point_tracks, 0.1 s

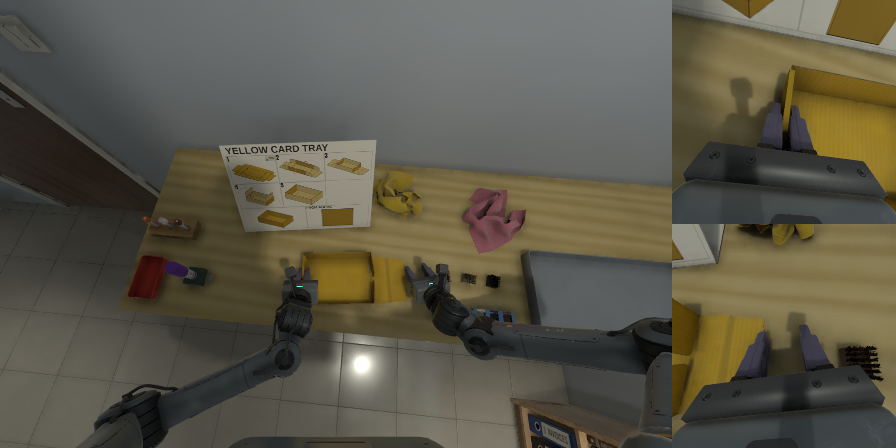R 252 144 836, -12 -39 91, 98 -17 6, 43. L -98 152 823, 0 -37 93, 100 -1 0, 12. Base. Head 0 69. Camera 1629, 0 -36 -93
0: (432.7, 293.0, 0.726)
1: (405.5, 270.7, 0.834)
2: (425.0, 267.1, 0.837)
10: (298.6, 296.4, 0.712)
11: (308.6, 272.2, 0.823)
12: (298.3, 272.3, 0.823)
base: (0.000, 0.000, 0.000)
head: (-0.001, 1.200)

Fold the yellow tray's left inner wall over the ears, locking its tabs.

0: (429.9, 293.3, 0.728)
1: (402.7, 271.2, 0.836)
2: (422.4, 267.5, 0.840)
10: (298.8, 299.0, 0.718)
11: (308.0, 273.6, 0.828)
12: (298.6, 273.7, 0.828)
